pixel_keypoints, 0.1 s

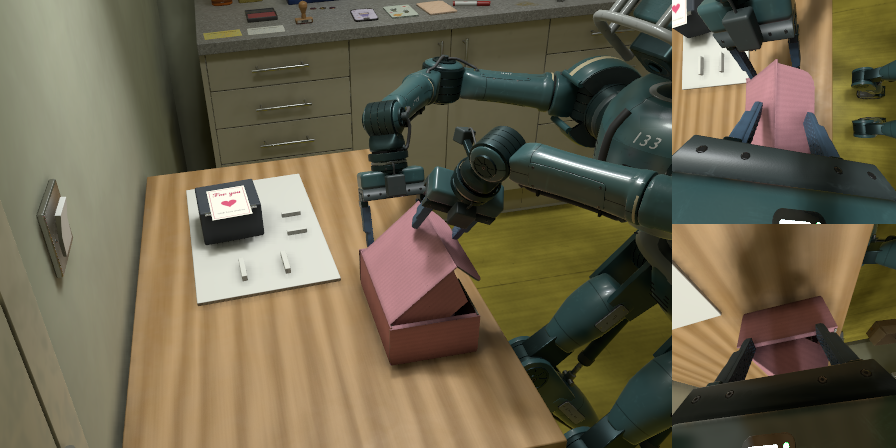R 107 24 1217, 12 98 14, 98 -13 13, 85. L 163 2 1105, -27 46 85, 95 26 16, 58. Base. Camera 760, -5 -84 -54

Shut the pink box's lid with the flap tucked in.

R552425503531530504588518504 L626459506615523505573505506 B500500500
